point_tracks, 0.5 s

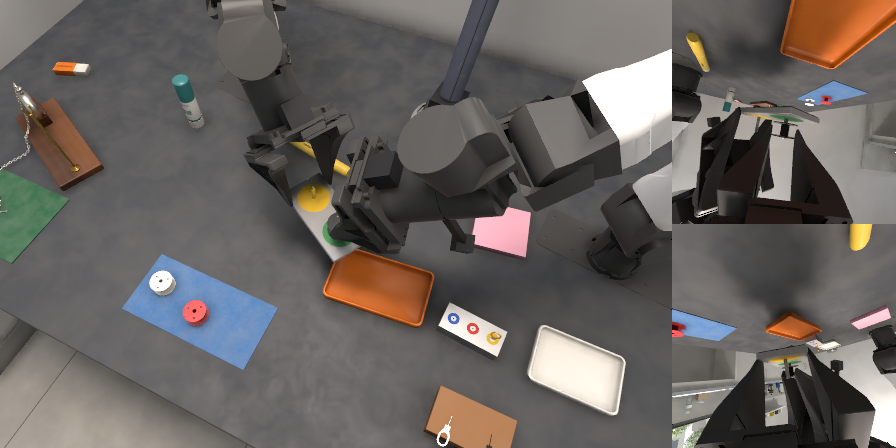R -37 -47 584, 40 85 34, 83 -49 27, 55. L 8 0 540, -81 6 58, -26 85 -46, 29. Camera 1385, -1 -50 -86
0: (263.8, 97.4, 0.543)
1: (280.5, 200.6, 0.574)
2: (330.4, 172.7, 0.595)
10: (437.5, 215.7, 0.471)
11: (336.2, 241.1, 0.529)
12: (346.9, 205.6, 0.552)

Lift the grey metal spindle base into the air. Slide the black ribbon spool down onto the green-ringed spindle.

0: (264.0, 97.3, 0.543)
1: (284.0, 198.6, 0.575)
2: (327.3, 174.5, 0.593)
10: (436.7, 218.6, 0.476)
11: (336.4, 242.9, 0.534)
12: (346.7, 208.4, 0.556)
